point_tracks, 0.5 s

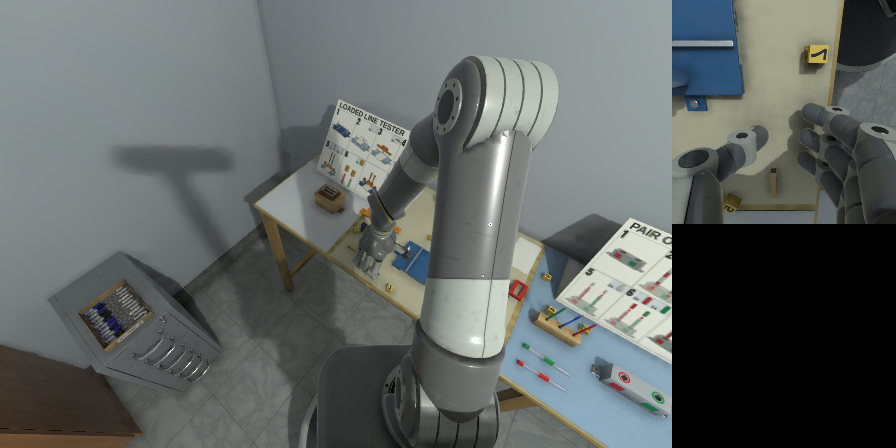R 125 124 925, 0 61 79, -66 59 -46, 33, tips 0 -29 176, 30 27 178, 0 27 178, -30 27 178. Base. Camera 845, 0 -61 -79
0: (377.8, 240.3, 0.830)
1: (378.2, 255.7, 0.937)
2: (368.3, 266.4, 0.913)
3: (0.000, -0.029, 0.176)
4: (0.030, 0.027, 0.178)
5: (0.000, 0.027, 0.178)
6: (-0.030, 0.027, 0.178)
base: (0.000, 0.000, 0.000)

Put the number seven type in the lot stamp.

0: (379.3, 233.5, 0.801)
1: (379.5, 250.2, 0.909)
2: (369.4, 261.1, 0.884)
3: (0.000, -0.030, 0.176)
